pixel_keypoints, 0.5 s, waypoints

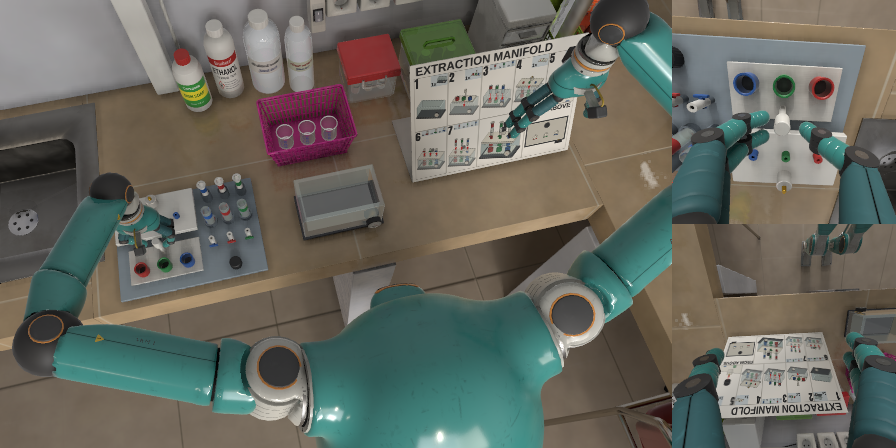R 385 -188 922, -1 40 92, -97 21 -10, 126, tips 0 -75 146, 12 74 147, -12 74 147. L -405 36 1147, 0 40 92, -97 21 -9, 32, tips 0 25 146, 12 -23 147, -12 -23 147. Base. Camera 1156, 1 -40 -92

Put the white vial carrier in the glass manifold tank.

R743275500 L300492504310527504328521504t500495500i500505500m500505500 B500500500
